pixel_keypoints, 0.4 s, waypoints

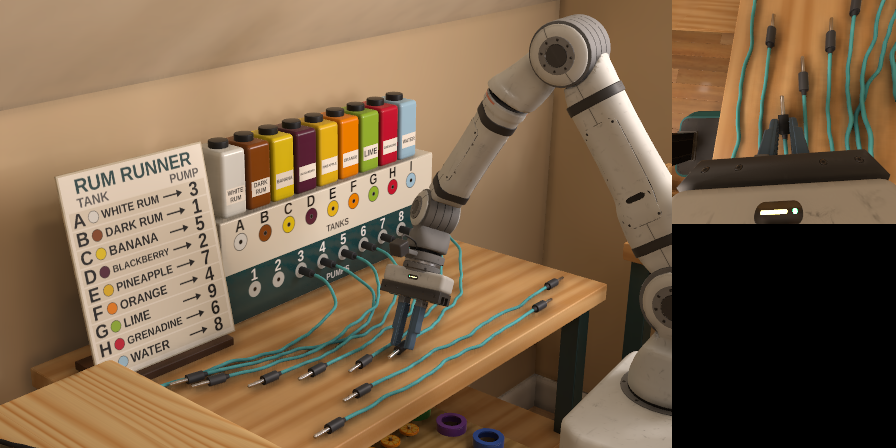R 113 196 1723, -25 96 -10, -85 -17 50, 15. Base. Camera 799, -1 -94 -34

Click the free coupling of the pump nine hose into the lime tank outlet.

R591501493570604500562599498 B500500500
